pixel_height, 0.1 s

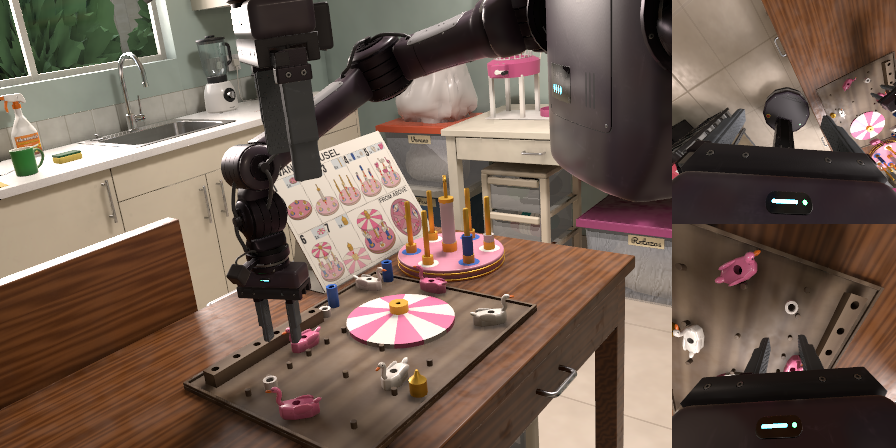R -153 497 976, 1 100 0, -94 1 34, 40. L -52 108 541, 0 100 0, -26 0 96, 110. Base. Camera 586, -4 31 95, 99 13 0

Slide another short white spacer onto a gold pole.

R267348076501495501500 L290150478 B500500500
